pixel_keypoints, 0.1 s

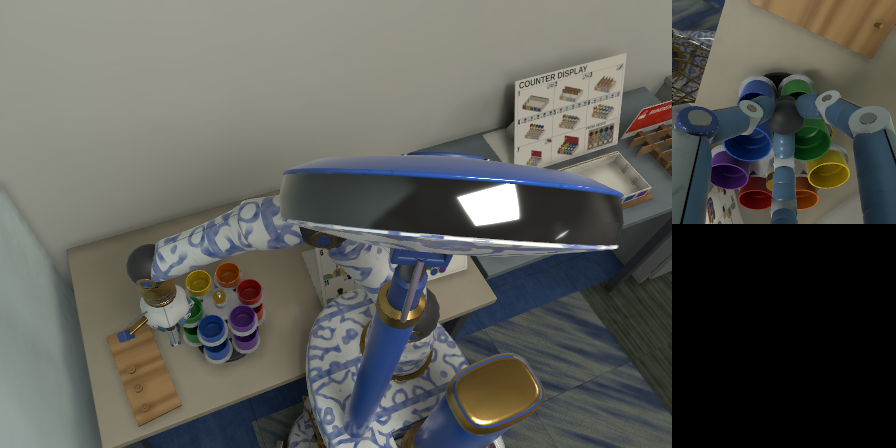R -337 215 1138, -8 57 82, -37 -78 51, 20, tips 0 -16 146, 17 9 146, -16 10 146. Base. Camera 1298, 7 -57 -82

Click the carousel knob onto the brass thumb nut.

R339576486351627491346613484t500520489i474485483m526485483
